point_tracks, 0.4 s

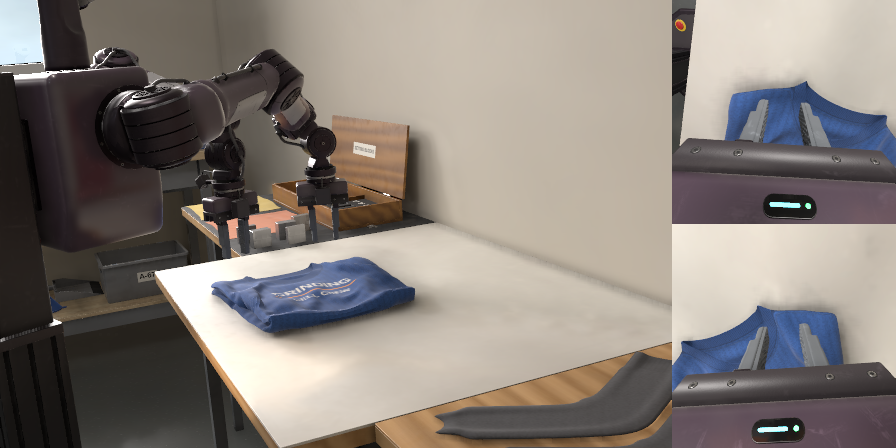R -24 24 1726, 7 97 23, 99 -9 6, 36. L -213 56 1649, 8 97 22, 74 -21 64, 36. Base. Camera 1307, -8 -97 -22
0: (320.2, 180.8, 1.698)
1: (311.8, 234.9, 1.724)
2: (336.8, 232.7, 1.727)
10: (228.8, 194.0, 1.622)
11: (245.6, 246.3, 1.667)
12: (224.0, 252.3, 1.631)
base: (0.000, 0.000, 0.000)

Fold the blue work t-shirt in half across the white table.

0: (320.2, 195.6, 1.707)
1: (311.9, 249.3, 1.732)
2: (336.8, 247.0, 1.736)
10: (232.0, 209.3, 1.630)
11: (248.7, 260.9, 1.675)
12: (227.2, 267.2, 1.639)
